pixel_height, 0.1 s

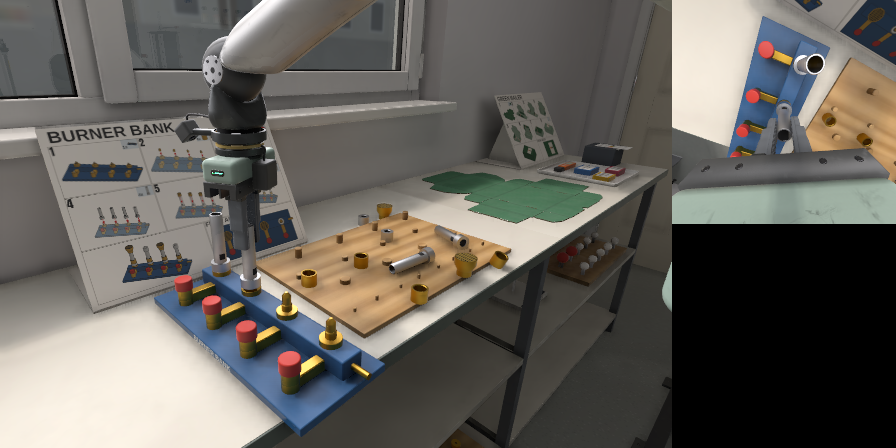R -126 226 532, -1 100 0, 32 0 95, 19. Base. Camera 358, 0 36 93, 100 -1 0

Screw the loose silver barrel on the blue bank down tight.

R247236132500475499515 B500500500
